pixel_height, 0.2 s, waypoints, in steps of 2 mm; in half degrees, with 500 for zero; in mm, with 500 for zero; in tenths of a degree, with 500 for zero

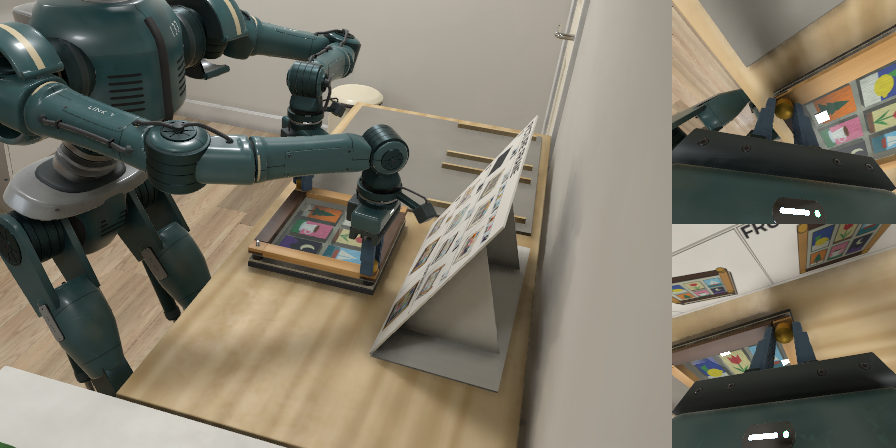R 103 647 985, 0 100 4, -39 4 -92, 25. L -21 646 1264, 1 100 0, 51 0 -86, 24. Base. Camera 1504, 4 51 86, 100 -7 0

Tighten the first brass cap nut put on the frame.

R370261428499560502494 L302180428500560500494 B500500500
